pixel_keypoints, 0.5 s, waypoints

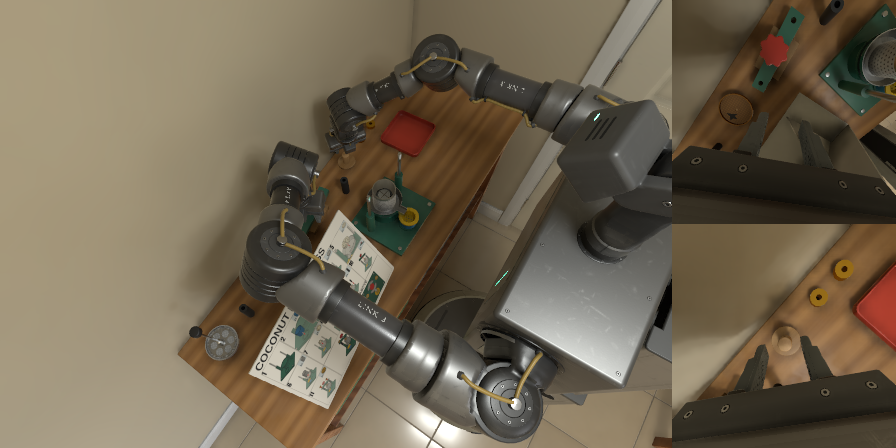R 27 -240 1269, 0 10 99, 93 -36 4, 44. L -71 -18 1060, 12 36 93, 98 7 -16, 42. Base. Camera 1993, -11 -41 -91

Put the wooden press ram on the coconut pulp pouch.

R508371515498394514517383514 L430532504454558502431556502 B500500500
